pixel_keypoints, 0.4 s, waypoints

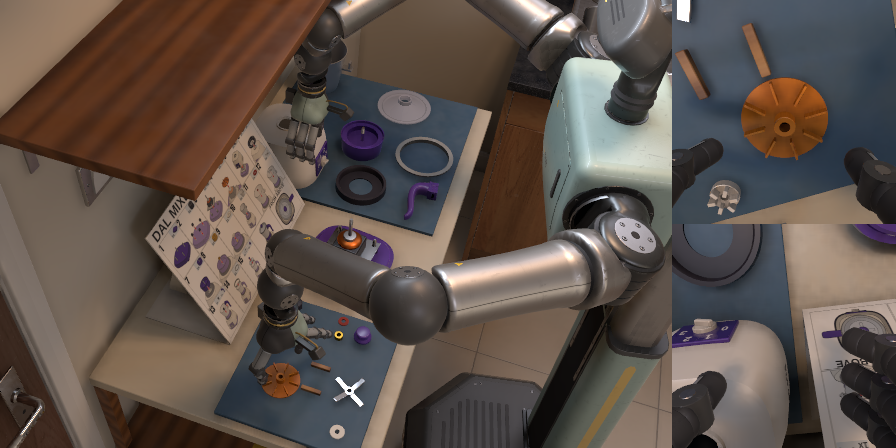R -58 -180 1670, -5 67 74, -37 67 -64, 71, tips 0 -45 145, 23 43 147, 0 43 147, -23 43 147. L -103 258 1402, -5 67 74, -69 51 -51, 75, tips 0 47 145, 23 -102 129, 0 -46 147, -23 -102 129. Base. Camera 1291, 5 -67 -74

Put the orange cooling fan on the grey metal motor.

R451255549458301547443338546t500500500i500500500m500500500r500500500 L444649500425728499464680501t500500500i500500500m500499500r500500499 B500500500
